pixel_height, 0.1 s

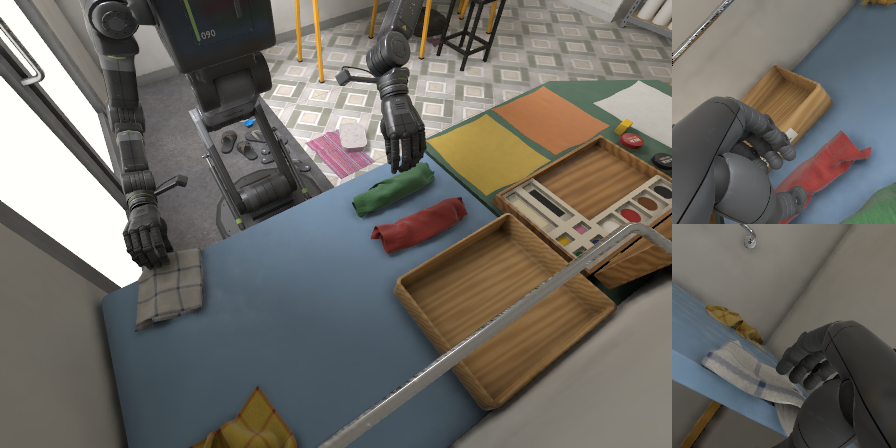R -408 650 363, 33 64 -69, 28 -76 -58, 68, tips 16 -5 123, 21 78 125, 4 78 125, -13 79 122, -28 80 109. L 117 511 520, 6 96 -27, -19 27 94, 24, tips 15 -27 124, 21 -67 125, 4 -66 125, -12 -67 122, -27 -69 109. Base. Camera 663, -2 82 57, 100 2 0

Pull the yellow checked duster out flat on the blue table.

R165250015500500500487t499517502i500500500m500501500r500501500l500501500 L393162153500500500500t500500500i500499500m500500500r500500500l500500500 B500500500
